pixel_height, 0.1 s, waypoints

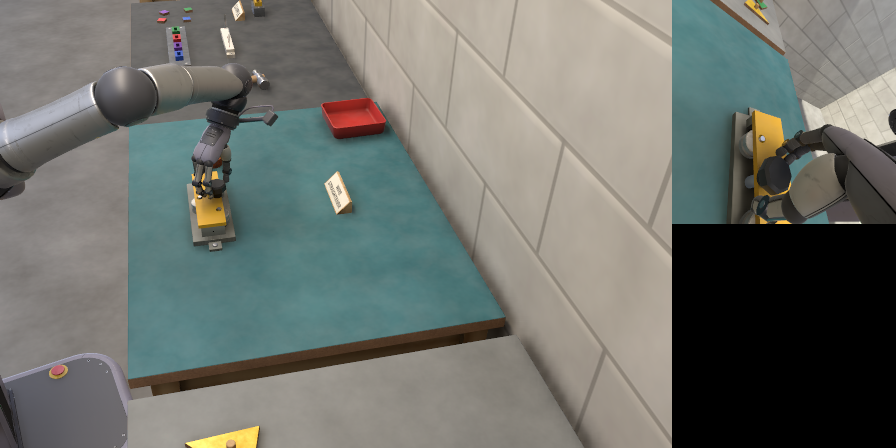R -223 764 1131, 0 100 0, -50 1 -87, 47, tips 12 9 105, 19 69 106, 5 69 106, -8 34 55. Base. Camera 830, 1 60 80, 100 -1 0

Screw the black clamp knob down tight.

R216184067500428500501i501501500m500499500r500500499 B500500499
